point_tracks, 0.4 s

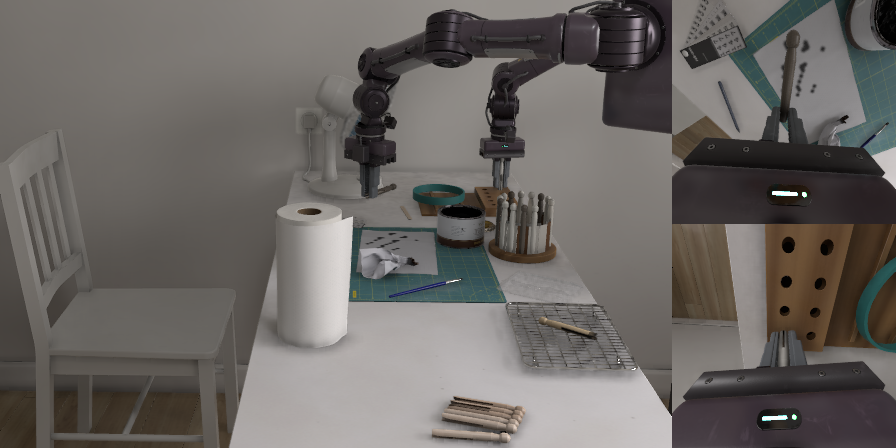R 443 -111 2461, 0 96 30, -99 4 -13, 12. L 76 -73 2059, 0 95 31, 78 19 -59, 11. Base. Camera 687, 0 -95 -31
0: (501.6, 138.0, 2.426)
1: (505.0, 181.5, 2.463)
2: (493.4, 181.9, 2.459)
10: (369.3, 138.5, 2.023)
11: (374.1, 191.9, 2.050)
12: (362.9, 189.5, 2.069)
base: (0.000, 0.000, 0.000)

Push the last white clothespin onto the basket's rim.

0: (502.2, 128.8, 2.419)
1: (503.4, 172.7, 2.456)
2: (496.1, 172.9, 2.453)
10: (368.9, 138.7, 2.024)
11: (371.7, 191.5, 2.055)
12: (364.6, 190.0, 2.067)
